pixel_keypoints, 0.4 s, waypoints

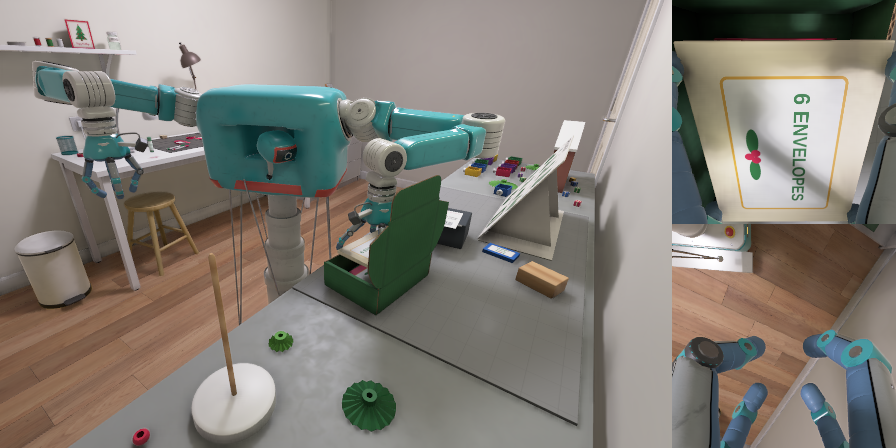R -499 -78 761, -1 91 42, -80 25 -55, 43, tips 0 -28 123, 28 0 123, 0 29 123, -28 0 123. L 95 59 765, -2 91 42, -100 0 -3, 126, tips 0 86 114, 86 0 114, 0 -85 115, -87 0 114. Base. Camera 464, 2 -90 -43

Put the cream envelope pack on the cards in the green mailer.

R268369500300444502264453497t500500500i500500500m500500500r500500500 L547484509t501493504i490502506m502511506r511502506 B500500500
